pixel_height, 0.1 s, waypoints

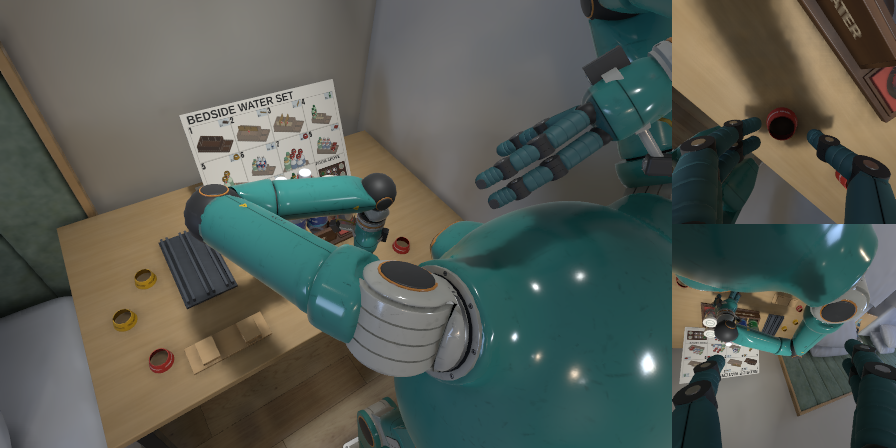R 208 250 325, -62 78 9, -46 -28 -84, 126, tips 0 -75 146, 12 74 147, -12 74 147. L 121 720 522, 0 100 1, 21 -1 98, 50, tips 0 34 145, 12 -32 146, -12 -34 146. Base. Camera 775, 6 75 66, 100 -9 0

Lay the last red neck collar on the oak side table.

R503163525t500500500i500500500m500500500 L358254075500499500501t500501500i500499500m500500500 B499500500
